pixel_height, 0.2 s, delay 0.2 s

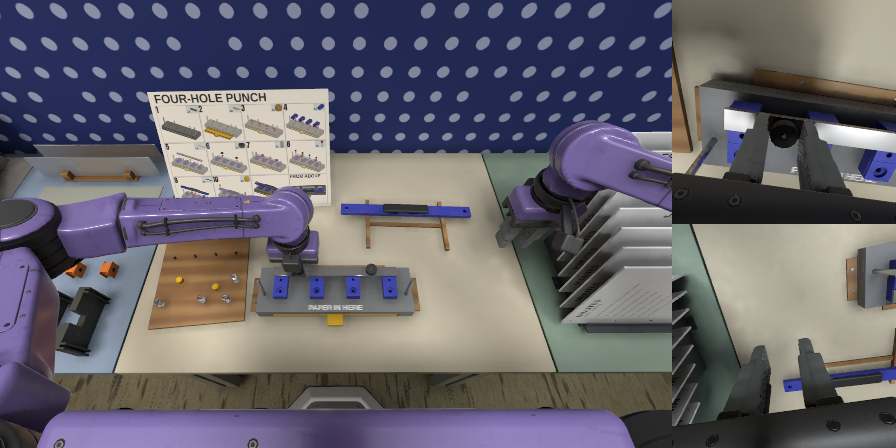R 323 499 290, 0 100 0, -100 0 0, 29. L -82 636 295, 0 100 0, 100 0 -3, 31. Base. Head 0 57. Camera 716, 0 84 54, 100 0 0

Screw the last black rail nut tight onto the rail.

R512237217500500500501 L298267079500376500500 B500500500
